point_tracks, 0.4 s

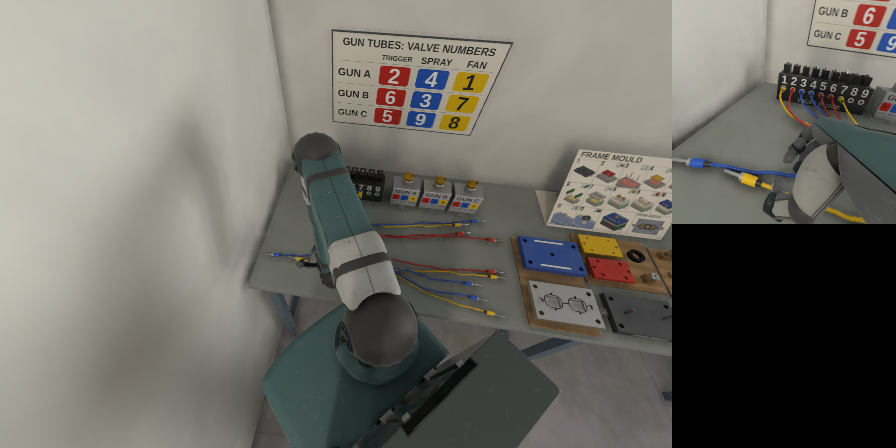R -92 116 1026, -52 34 78, 30 -79 54, 12, tips 17 27 106, 17 66 108, 6 43 74. Base. Head -37 55. Camera 953, 0 -57 -82
0: (325.9, 246.3, 0.932)
1: (307.6, 259.5, 1.017)
2: (310.7, 251.8, 1.034)
3: (0.017, 0.027, 0.106)
4: (0.017, 0.066, 0.108)
5: (0.006, 0.043, 0.074)
base: (0.000, 0.000, 0.000)
head: (-0.638, 0.961)

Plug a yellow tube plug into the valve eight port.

0: (324.5, 246.6, 0.934)
1: (306.3, 259.9, 1.019)
2: (309.3, 252.2, 1.037)
4: (0.017, 0.067, 0.108)
